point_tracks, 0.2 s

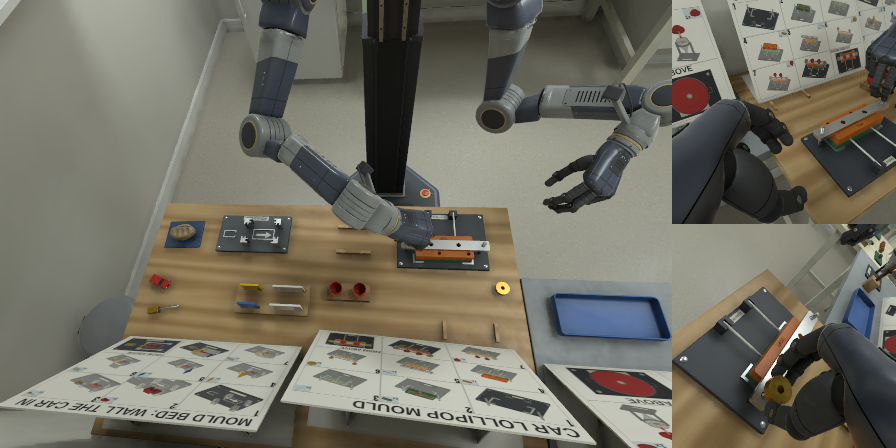R 166 31 801, 10 46 88, 99 -14 -4, 22, tips 15 27 124, 24 64 125, 7 63 125, -10 42 56, -22 42 51. L 459 -67 749, -51 35 79, 29 -79 54, 44, tips 15 -17 124, 24 -76 125, 6 -76 125, -10 -40 66, -21 -39 60. Base. Camera 1647, -10 -46 -88
0: (413.3, 211.2, 0.695)
1: (398.9, 238.1, 0.802)
2: (417.2, 235.6, 0.800)
3: (0.015, 0.027, 0.124)
4: (0.024, 0.064, 0.125)
5: (0.007, 0.063, 0.125)
6: (-0.010, 0.042, 0.056)
7: (-0.022, 0.042, 0.051)
10: (614.8, 164.1, 0.655)
11: (550.4, 180.5, 0.766)
12: (551.7, 202.8, 0.732)
13: (0.015, -0.017, 0.124)
14: (0.024, -0.076, 0.125)
15: (0.006, -0.076, 0.125)
16: (-0.010, -0.040, 0.066)
17: (-0.021, -0.039, 0.060)
base: (0.000, 0.000, 0.000)

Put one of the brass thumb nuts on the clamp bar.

0: (413.2, 211.8, 0.697)
1: (402.1, 238.0, 0.804)
2: (413.8, 236.5, 0.803)
3: (0.016, 0.039, 0.120)
4: (0.023, 0.057, 0.123)
5: (0.006, 0.057, 0.123)
6: (-0.010, 0.042, 0.057)
7: (-0.022, 0.041, 0.051)
10: (614.8, 163.9, 0.655)
11: (550.3, 180.4, 0.767)
12: (551.6, 202.7, 0.732)
14: (0.024, -0.077, 0.125)
